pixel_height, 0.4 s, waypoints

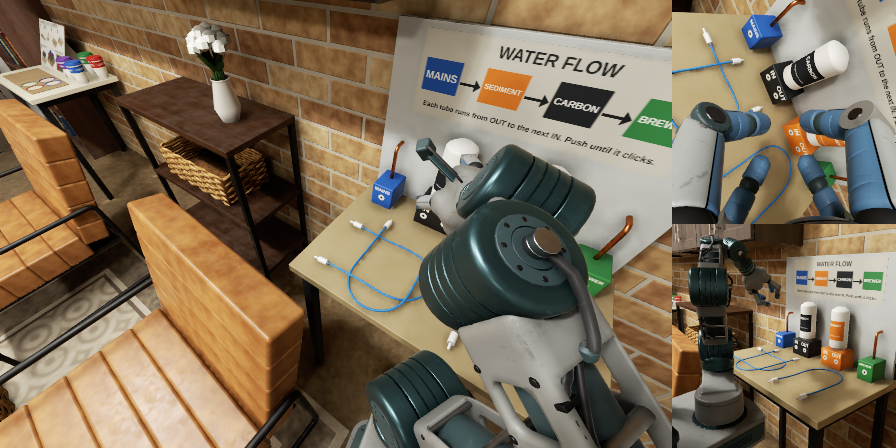R 213 320 359, 25 65 72, 97 -15 -20, 46, tips 0 -31 157, 34 0 157, 0 34 157, -34 0 157. Base. Camera 656, 0 72 70, 100 0 0

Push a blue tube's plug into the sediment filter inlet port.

R452188310492502492482t500501501i497500500m500497500r503500500
